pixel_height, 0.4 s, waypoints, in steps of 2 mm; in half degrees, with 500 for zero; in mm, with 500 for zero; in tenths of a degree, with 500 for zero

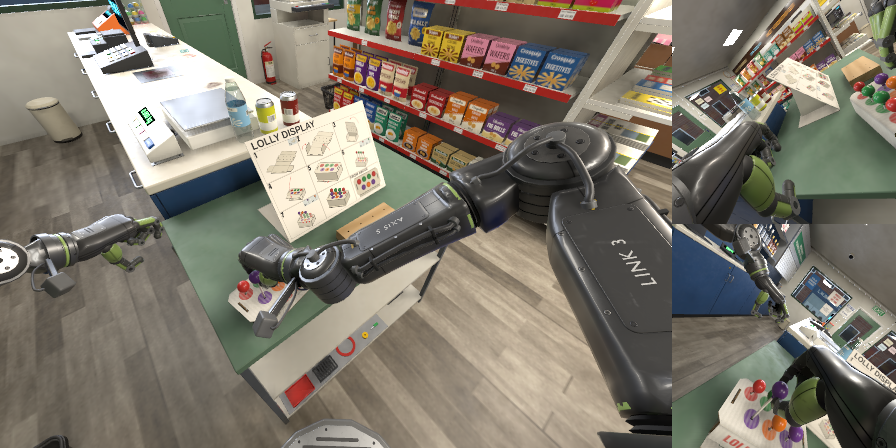R -159 456 295, -32 92 22, -75 -39 53, 11, tips 15 29 124, 15 64 125, 7 45 63, -10 42 56, -22 42 51. L -403 458 365, 18 93 33, -44 37 -82, 28, tips 16 -17 107, 16 -77 108, 6 -44 74, -10 -41 66, -22 -39 59. Base. Camera 1385, 0 72 69, 100 0 0

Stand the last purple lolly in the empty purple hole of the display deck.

R256277461500500500489t500510498i501490497m500500501r500500500l501500500 L151248463500500500501t499500500i500501500m500500500r500499499l500500500 B500500500
